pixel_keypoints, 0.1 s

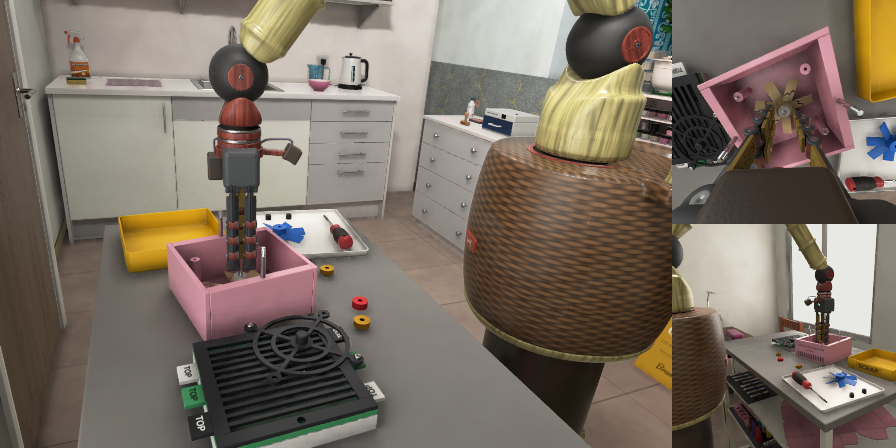R -155 46 772, -7 93 37, -25 -38 89, 30. Camera 434, 7 -92 -37

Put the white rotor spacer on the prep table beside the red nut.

R404444506
